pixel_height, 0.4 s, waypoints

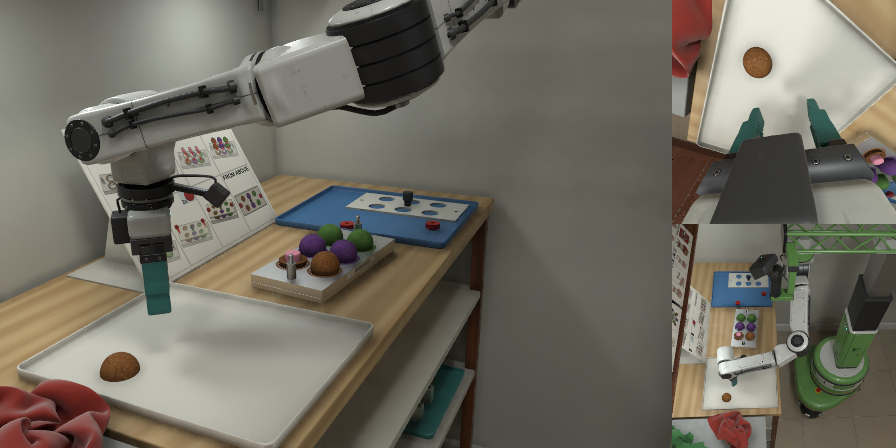R -238 355 770, 1 100 0, -27 0 96, 64. Base. Camera 448, 0 32 95, 100 1 0

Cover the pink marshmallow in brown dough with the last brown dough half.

R114330063500500500500 B500500500
